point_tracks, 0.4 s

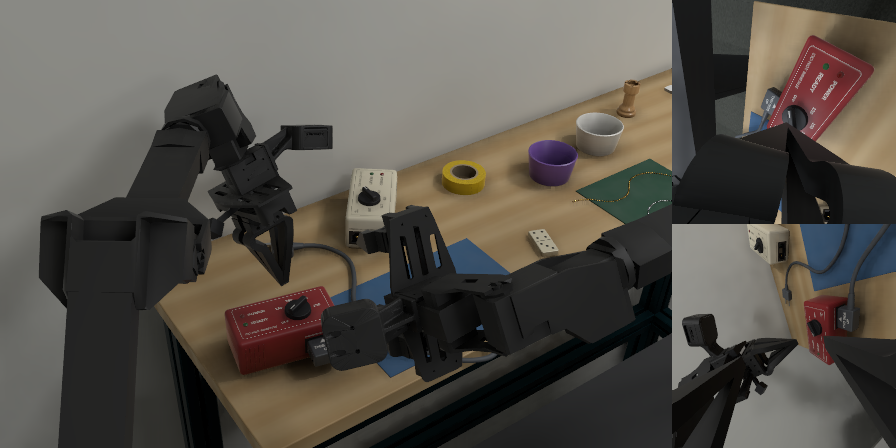R 34 52 835, -46 -9 88, 22 95 22, 66. L -57 53 933, 38 87 32, -46 -13 88, 0. Camera 711, -1 -80 -60
0: (441.1, 297.1, 0.729)
1: (360.8, 234.3, 0.825)
2: (379.9, 317.6, 0.844)
10: (236.3, 173.5, 0.894)
11: (278.6, 270.3, 0.942)
12: (286.0, 273.6, 0.924)

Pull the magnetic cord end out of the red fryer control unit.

0: (441.3, 297.4, 0.729)
1: (361.0, 234.6, 0.826)
2: (380.1, 317.8, 0.844)
10: (236.9, 178.2, 0.897)
11: (271.1, 271.1, 0.962)
12: (293.3, 281.7, 0.909)
